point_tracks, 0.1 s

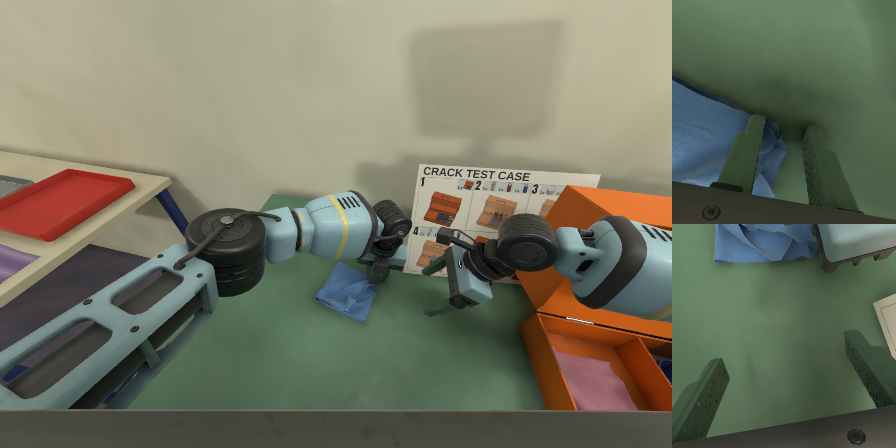R 208 146 496, -42 57 71, 23 -68 69, 90. L 111 144 617, -1 72 70, 98 16 -14, 30. Base. Head 0 44. Camera 550, 0 -72 -70
0: (475.4, 265.3, 0.412)
1: (430.2, 312.8, 0.458)
2: (427.3, 268.6, 0.534)
10: (381.9, 247.1, 0.534)
11: (384.3, 276.9, 0.614)
12: (366.0, 273.4, 0.621)
base: (0.000, 0.000, 0.000)
head: (0.001, 0.769)

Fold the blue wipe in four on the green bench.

0: (475.4, 265.4, 0.412)
1: (430.2, 312.8, 0.458)
2: (427.4, 268.6, 0.534)
10: (381.9, 244.8, 0.530)
11: (384.3, 275.1, 0.610)
12: (365.8, 271.7, 0.617)
head: (0.001, 0.770)
